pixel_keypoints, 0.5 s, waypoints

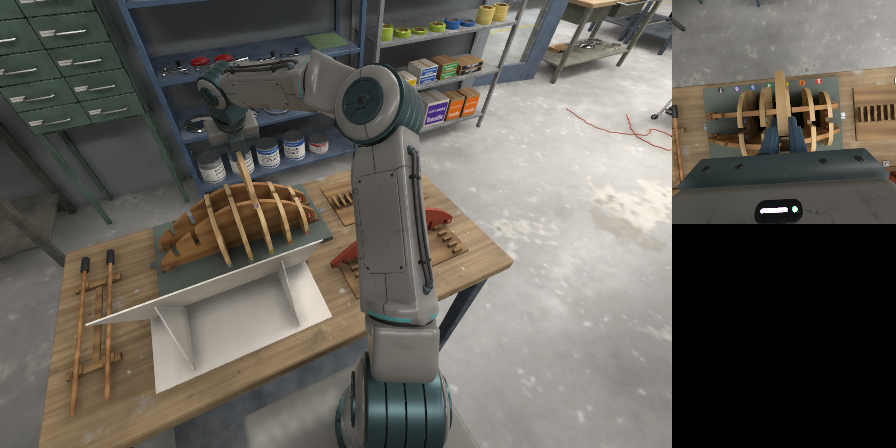R -252 -177 802, -15 40 91, 91 -31 28, 12. Base. Camera 1610, 0 -67 -74

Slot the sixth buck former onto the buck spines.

R322388450336434459344431455 B500500500
